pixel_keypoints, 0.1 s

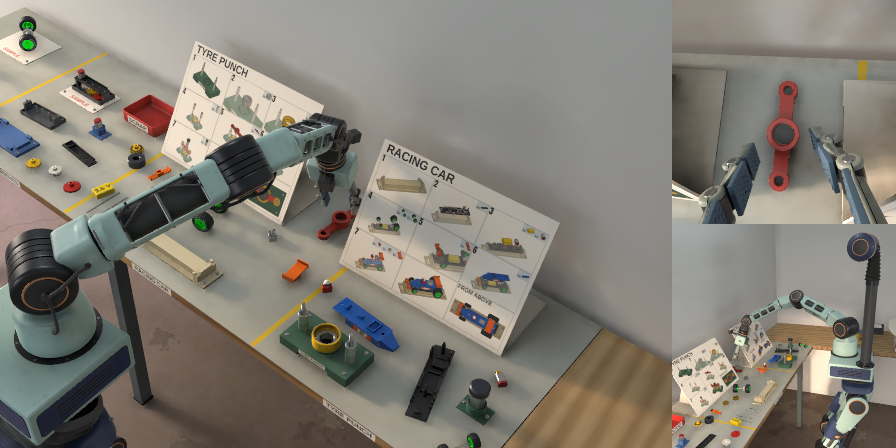R 9 -50 2045, 10 48 87, 93 26 -25, 58. Base. Camera 1414, 2 -74 -67

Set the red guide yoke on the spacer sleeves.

R497425500487460500519473500 B500500500
